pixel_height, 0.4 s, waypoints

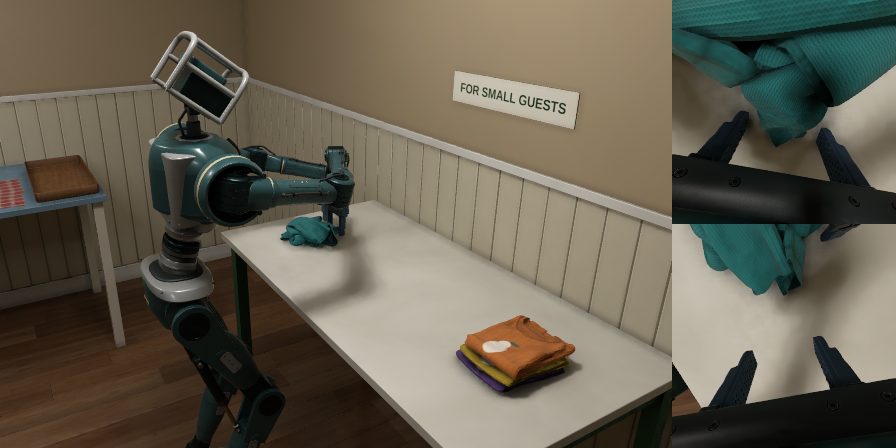R -4 730 1853, -1 100 0, 86 1 51, 66. L -2 859 2042, -1 100 1, -50 -1 86, 79. Base. Camera 874, 0 38 92, 100 0 0

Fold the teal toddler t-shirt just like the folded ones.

R334214144 L335228012500500500487 B500500500
